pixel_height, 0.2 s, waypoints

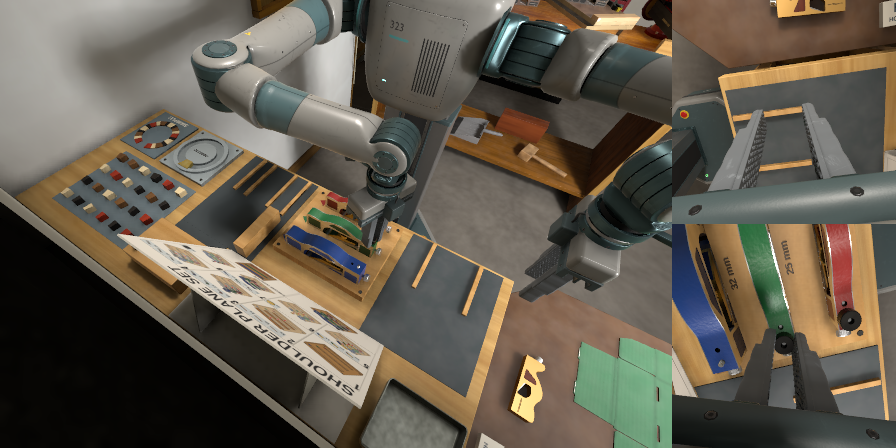R 100 565 367, 0 100 0, 82 0 58, 19. L 363 480 224, 0 100 0, -53 0 -85, 40. Base. Camera 649, 3 81 58, 100 -3 0

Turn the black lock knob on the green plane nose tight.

R371237084500570500481 L531282169500500500500 B500500500
